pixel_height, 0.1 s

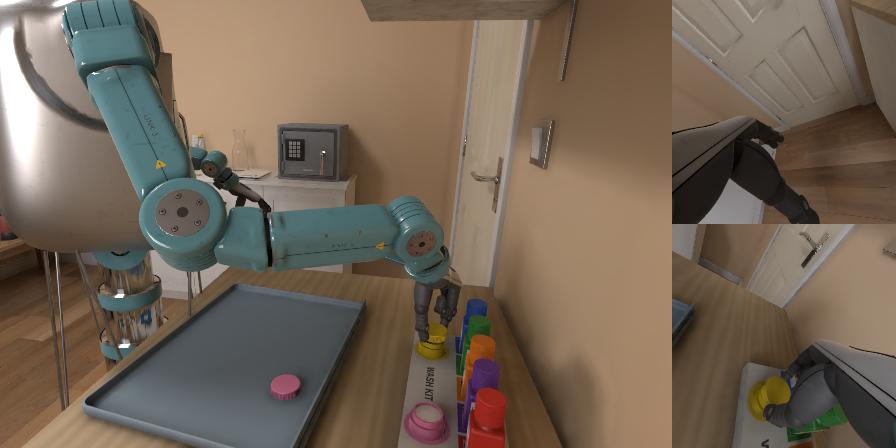R 171 347 581, 0 100 0, 75 0 66, 23, tips 15 20 124, 14 73 125, 6 45 63. L -276 376 1274, 0 100 0, -93 0 -38, 96, tips 15 12 123, 21 -106 124, 4 -106 125. Base. Camera 419, 1 28 96, 100 -2 0

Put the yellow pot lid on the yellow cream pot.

R433329067500500500485t501514497i502486497m500500500 L250221044 B500500500
